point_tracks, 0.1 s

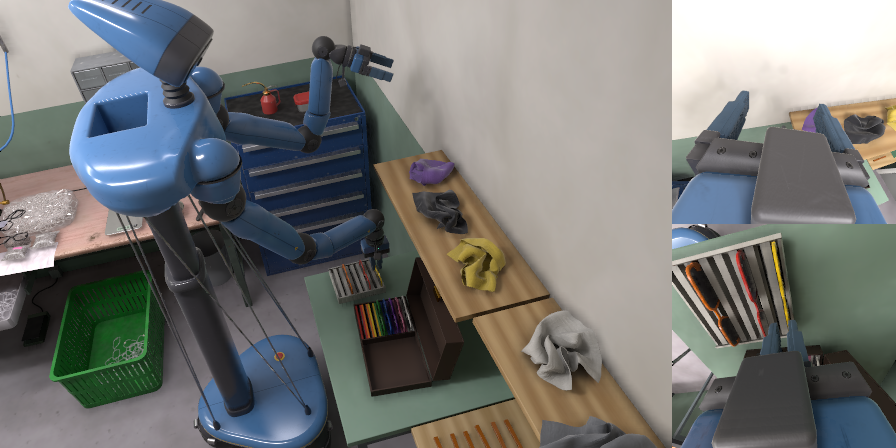R 150 154 1881, 9 75 65, 97 -22 12, 14. L 173 -505 1648, 96 27 12, -9 66 -74, 94. Base. Camera 1463, -9 -75 -66
0: (373.9, 240.8, 1.803)
1: (370.9, 265.3, 1.879)
2: (379.6, 263.2, 1.883)
10: (353.0, 57.4, 1.633)
11: (387.6, 76.5, 1.606)
12: (388.1, 61.3, 1.690)
base: (0.000, 0.000, 0.000)

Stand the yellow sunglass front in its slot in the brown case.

0: (373.6, 239.3, 1.826)
1: (370.7, 263.4, 1.903)
2: (379.3, 261.3, 1.907)
10: (353.0, 57.4, 1.633)
11: (387.6, 76.6, 1.605)
12: (388.1, 61.4, 1.690)
